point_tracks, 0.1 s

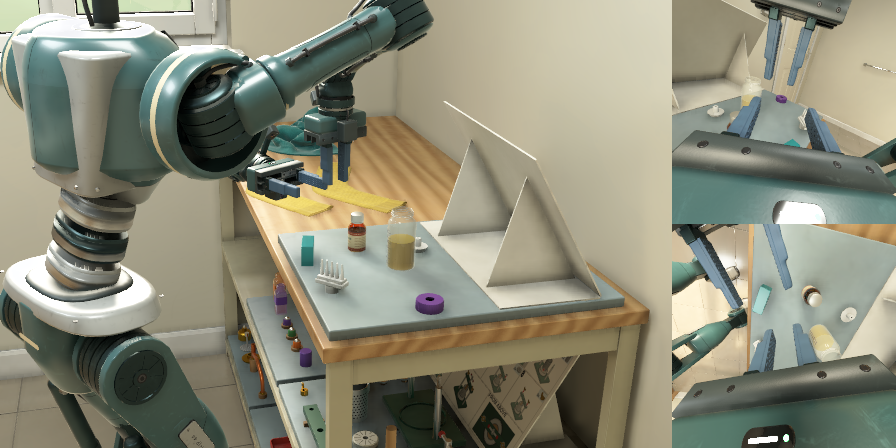R -1 -89 1631, -1 93 36, 79 -21 58, 26. L -53 -70 1675, 70 26 -67, -72 24 -66, 62. Base. Camera 692, 1 -93 -36
0: (334.8, 112.4, 1.588)
1: (324.5, 177.6, 1.618)
2: (343.8, 173.1, 1.644)
10: (266.7, 172.4, 1.755)
11: (291.1, 190.9, 1.648)
12: (322.7, 181.9, 1.702)
base: (0.000, 0.000, 0.000)

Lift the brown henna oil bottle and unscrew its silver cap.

0: (346.3, 118.5, 1.616)
1: (330.9, 183.7, 1.638)
2: (359.8, 176.9, 1.678)
10: (259.8, 171.0, 1.761)
11: (283.7, 189.3, 1.654)
12: (315.4, 180.5, 1.708)
